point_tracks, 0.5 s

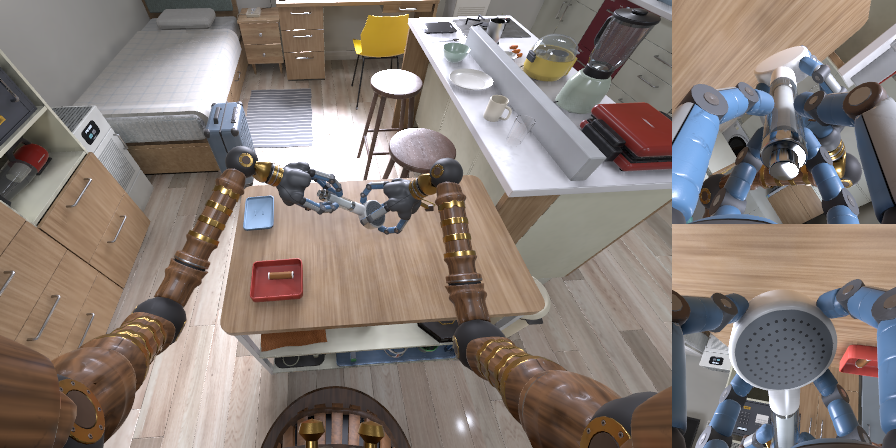R 123 -33 960, -58 34 74, -61 41 -67, 87, tips 0 -55 178, 55 -3 178, 2 51 177, -52 -1 178. L -11 -78 883, 81 28 51, -11 -78 61, 33, tips 0 26 178, 27 0 179, 0 -27 179, -26 0 178. Base. Head 2 53. Camera 861, 0 -60 -80
0: (398.8, 198.3, 0.871)
1: (380.2, 206.9, 0.996)
2: (363.3, 219.5, 0.924)
3: (0.000, -0.055, 0.178)
4: (0.055, -0.003, 0.178)
5: (0.002, 0.051, 0.177)
6: (-0.052, -0.001, 0.178)
10: (297.0, 183.7, 0.822)
11: (330.6, 191.3, 0.899)
12: (332.4, 203.9, 0.867)
13: (0.000, 0.026, 0.178)
14: (0.027, 0.000, 0.179)
15: (0.000, -0.027, 0.179)
16: (-0.026, 0.000, 0.178)
base: (0.000, 0.000, 0.000)
head: (0.030, 0.919)

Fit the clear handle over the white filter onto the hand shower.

0: (398.7, 198.1, 0.870)
1: (378.9, 207.5, 0.990)
2: (364.4, 218.3, 0.928)
3: (-0.001, -0.029, 0.169)
4: (0.016, 0.001, 0.163)
5: (0.001, 0.013, 0.160)
6: (-0.015, -0.001, 0.162)
10: (297.5, 184.0, 0.823)
11: (326.9, 197.4, 0.912)
12: (337.5, 197.8, 0.855)
13: (0.000, 0.033, 0.178)
14: (0.033, 0.000, 0.178)
15: (0.000, -0.033, 0.179)
16: (-0.033, 0.000, 0.179)
head: (0.031, 0.916)
